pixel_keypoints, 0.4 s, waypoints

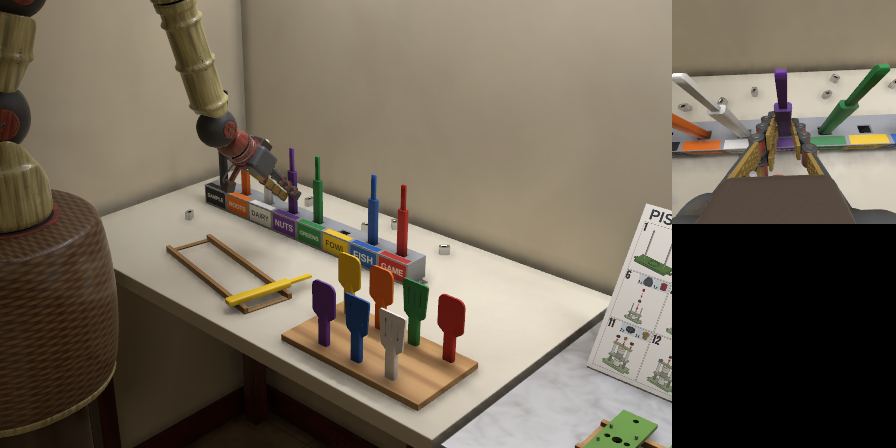R -107 -75 2047, 49 43 76, 73 28 -62, 21. Base. Camera 889, 0 -91 -42

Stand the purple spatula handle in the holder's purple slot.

R423412500444445502460454498
